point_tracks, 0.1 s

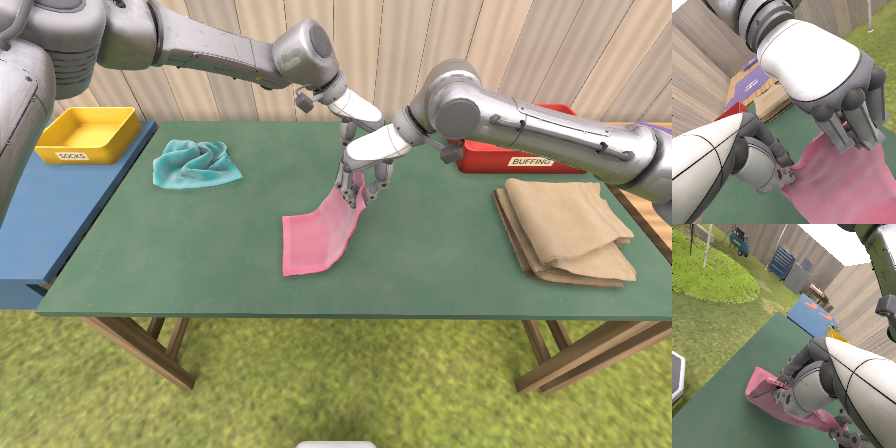R 48 -46 590, -4 65 76, -100 -4 -2, 1, tips 18 47 132, 24 64 135, 7 63 136, -11 57 132. L 48 -133 662, -4 65 76, -100 -4 -2, 0, tips 17 -40 135, 22 -57 136, 8 -56 137, -11 -52 132. Base. Head 0 49. Camera 633, 0 -65 -76
0: (368.2, 144.4, 0.499)
1: (366.1, 198.5, 0.590)
2: (355.0, 198.1, 0.590)
3: (0.018, 0.047, 0.132)
4: (0.024, 0.064, 0.135)
5: (0.007, 0.063, 0.136)
6: (-0.011, 0.057, 0.132)
10: (364.3, 106.8, 0.571)
11: (353.2, 159.7, 0.662)
12: (362.9, 160.1, 0.662)
13: (0.017, -0.040, 0.135)
14: (0.022, -0.057, 0.136)
15: (0.008, -0.056, 0.137)
16: (-0.011, -0.052, 0.132)
base: (0.000, 0.000, 0.000)
head: (0.001, 0.852)

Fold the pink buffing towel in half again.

0: (357.0, 136.5, 0.490)
1: (358.4, 192.6, 0.581)
2: (347.5, 192.4, 0.580)
3: (0.020, 0.071, 0.120)
4: (0.022, 0.046, 0.127)
5: (0.006, 0.053, 0.131)
6: (-0.011, 0.056, 0.131)
10: (354.6, 99.4, 0.562)
11: (346.5, 154.4, 0.653)
12: (356.1, 154.6, 0.653)
13: (0.021, -0.076, 0.118)
14: (0.021, -0.037, 0.127)
15: (0.006, -0.043, 0.130)
16: (-0.011, -0.051, 0.132)
